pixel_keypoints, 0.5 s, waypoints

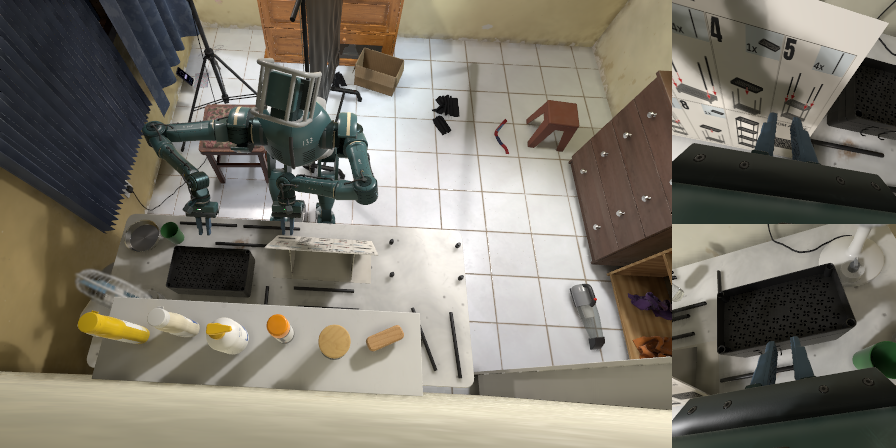R -509 29 1464, -5 89 46, -100 -5 0, 20. L -192 30 1496, -4 89 45, -100 -4 1, 20. Base. Camera 1582, 2 -39 -92

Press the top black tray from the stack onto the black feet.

R365468500 L450468500 B503443500
